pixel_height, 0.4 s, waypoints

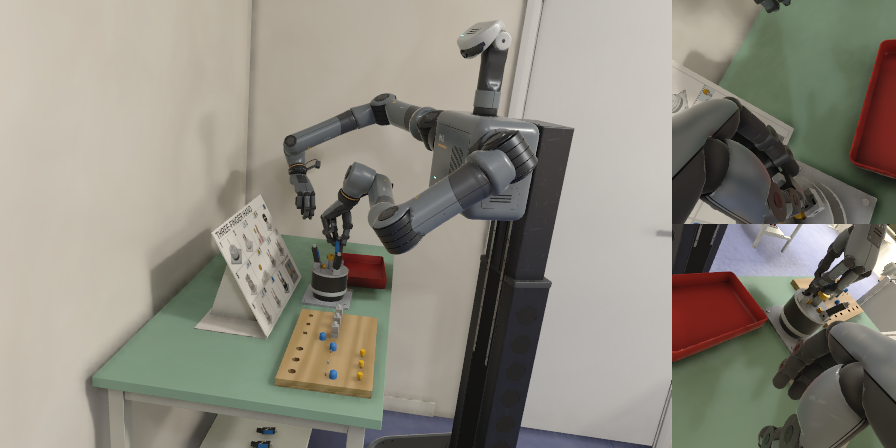R -65 508 1810, 1 100 0, 36 0 -93, 36, tips 17 20 123, 26 73 125, 6 73 124, -13 40 66. L 52 510 1539, 15 98 -13, 74 -20 -64, 12, tips 17 -31 123, 25 -60 125, 6 -60 125, -14 -43 56. Base. Camera 679, 2 29 96, 100 -8 0

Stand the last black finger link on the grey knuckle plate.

R305212170500500500499t500500500i500500500m500500500r500500500 L339241165502500506488t502482494i499512496m500508497r500500500 B500500500
